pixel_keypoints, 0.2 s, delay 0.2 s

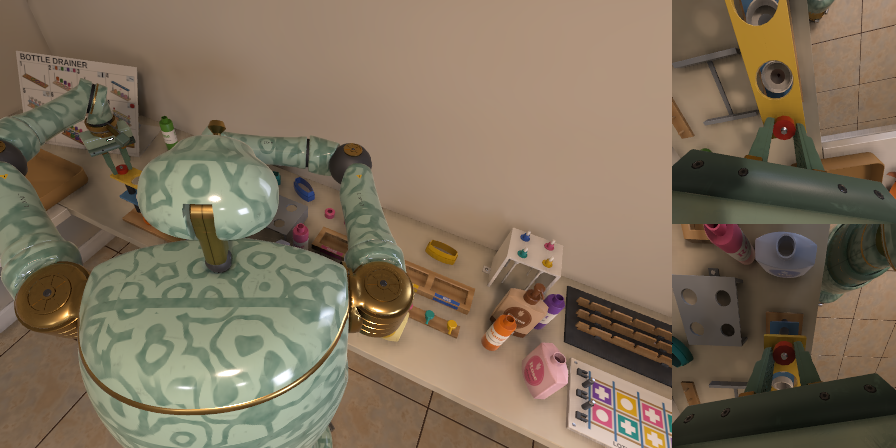R -270 -26 960, -7 67 74, -17 72 -67, 29. L -595 -158 1045, -8 66 74, -77 44 -47, 28. Base. Camera 902, 8 -67 -74

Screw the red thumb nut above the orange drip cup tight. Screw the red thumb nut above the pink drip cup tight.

R387430502397478496390491506 L269359500280416504293411496 B500500500
